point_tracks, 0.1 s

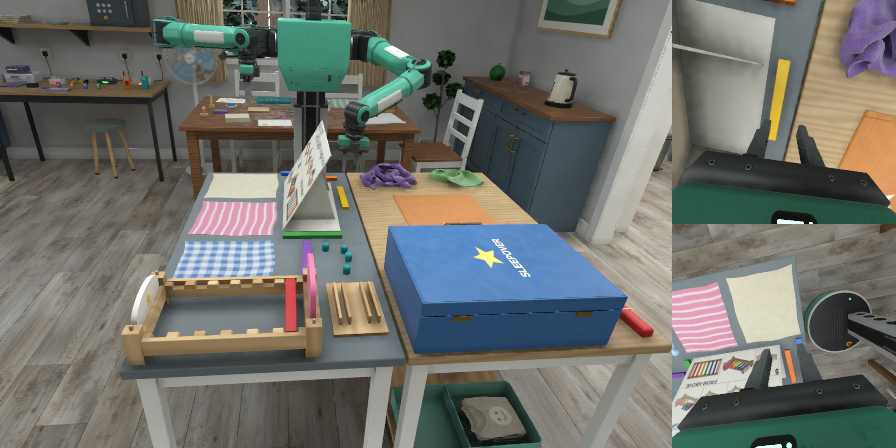R -337 -490 1644, -5 88 47, -10 -47 88, 37. L 53 -207 1599, -10 88 46, 99 4 15, 38. Base. Camera 688, 4 -88 -47
0: (246.2, 63.0, 1.588)
1: (247.0, 97.5, 1.619)
2: (248.2, 94.4, 1.669)
10: (353.1, 136.6, 1.543)
11: (356.8, 168.1, 1.604)
12: (341.6, 167.3, 1.595)
base: (0.000, 0.000, 0.000)

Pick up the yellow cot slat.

0: (246.1, 63.0, 1.588)
1: (246.9, 97.5, 1.619)
2: (248.2, 94.4, 1.669)
10: (349.5, 144.9, 1.557)
11: (353.3, 176.0, 1.617)
12: (338.2, 175.2, 1.608)
